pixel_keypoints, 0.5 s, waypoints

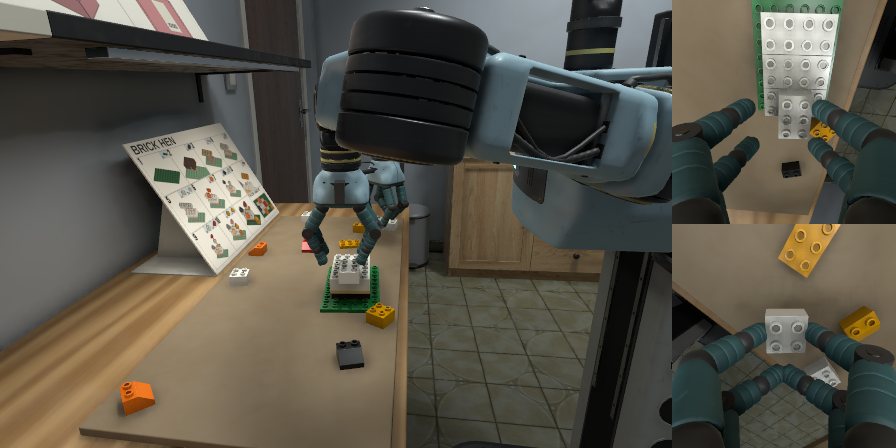R 110 -15 938, 4 95 32, -58 -24 78, 24, tips 19 -18 130, 19 22 131, -19 4 124, -19 -5 125. L 10 44 651, 2 95 32, 100 0 -7, 44, tips 18 30 130, 19 -31 131, -19 -30 131, -19 30 130. Base. Camera 1157, -4 -95 -32

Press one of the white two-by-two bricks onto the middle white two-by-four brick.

R529402330536495351522493328t499541471i500445446m500464463r500538462 L431437487454539525419559447t500501500i500499500m500498500r500502501 B500500500
